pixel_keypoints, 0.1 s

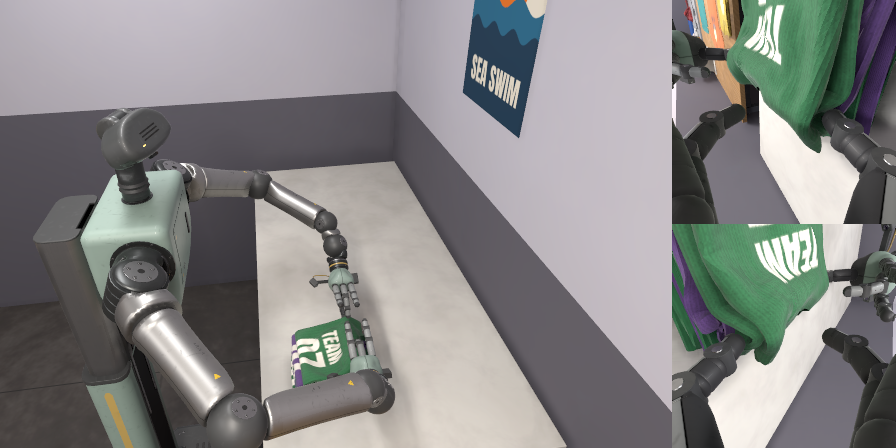R 60 359 1269, -12 -4 99, -9 -99 -5, 66, tips 0 -43 145, 23 101 130, 0 40 146, -23 103 129. L 31 274 1424, 14 88 -45, -5 47 88, 66, tips 0 43 145, 23 -99 132, 0 -41 147, -23 -96 135. Base. Camera 1939, -1 -84 -54

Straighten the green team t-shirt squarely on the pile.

R529723505522721504519678504t500500500i500501500m500500500r500500500 L504582496508644493511633499t500500500i500496496m500500500r500495496 B500500500
